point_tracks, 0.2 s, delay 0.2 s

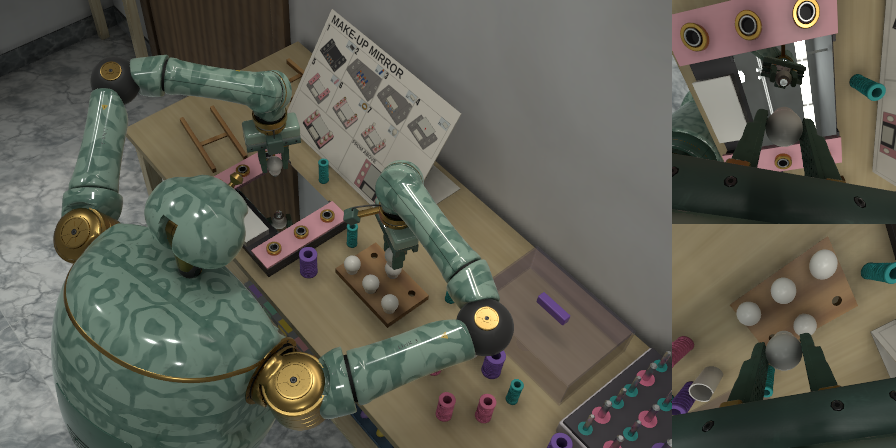R 112 60 1604, 0 61 79, -32 -75 58, 34. L -130 -127 1748, 0 61 79, 97 -19 15, 34. Base. Camera 1438, 0 -61 -79
0: (395.9, 215.6, 1.509)
1: (397.4, 264.5, 1.588)
2: (387.5, 243.2, 1.619)
10: (269.7, 123.0, 1.653)
11: (285.8, 160.7, 1.752)
12: (261.0, 165.4, 1.744)
base: (0.000, 0.000, 0.000)

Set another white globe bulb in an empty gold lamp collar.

0: (348.4, 202.9, 1.525)
1: (360.2, 244.1, 1.616)
2: (335.4, 238.3, 1.625)
10: (219.1, 116.0, 1.669)
11: (235.8, 151.8, 1.772)
12: (214.2, 160.5, 1.756)
